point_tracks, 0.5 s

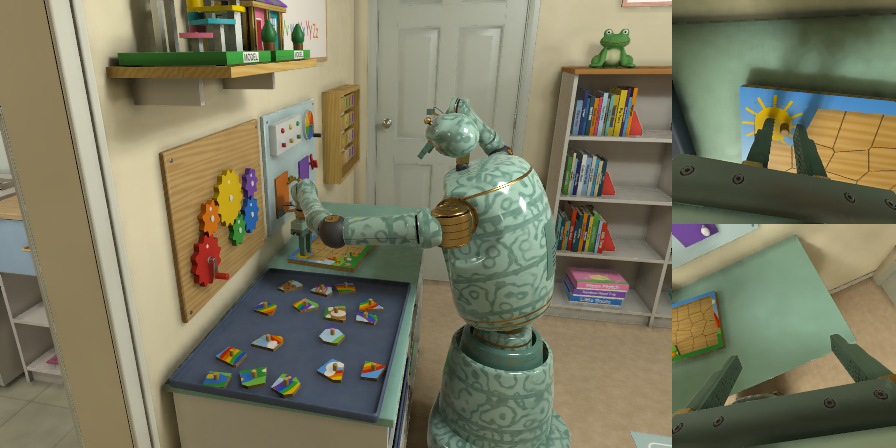R 350 -280 1881, -50 70 51, 43 -31 85, 110. L -104 92 1653, 0 94 34, 48 -30 83, 25. Base. Camera 686, -1 -94 -34
0: (443.2, 126.9, 1.820)
1: (419.9, 154.7, 1.826)
2: (428.7, 148.5, 1.936)
10: (304.0, 216.7, 1.612)
11: (308.2, 247.4, 1.671)
12: (301.3, 252.0, 1.634)
base: (0.000, 0.000, 0.000)

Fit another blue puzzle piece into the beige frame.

0: (443.2, 126.8, 1.820)
1: (419.9, 154.7, 1.826)
2: (428.7, 148.4, 1.936)
10: (303.6, 212.0, 1.601)
11: (307.9, 243.1, 1.661)
12: (300.7, 247.6, 1.623)
